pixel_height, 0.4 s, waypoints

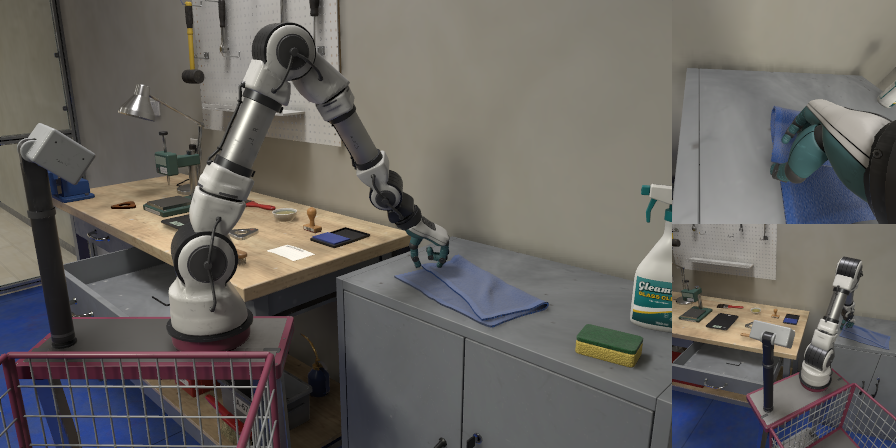R 210 491 1345, -3 97 26, 100 3 -1, 23, tips 15 21 124, 15 73 125, 6 44 74, -10 40 66. Camera 684, -1 28 96, 100 3 0

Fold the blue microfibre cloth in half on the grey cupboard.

R428263190500500500494t500504500i500495500m500500500r500500500
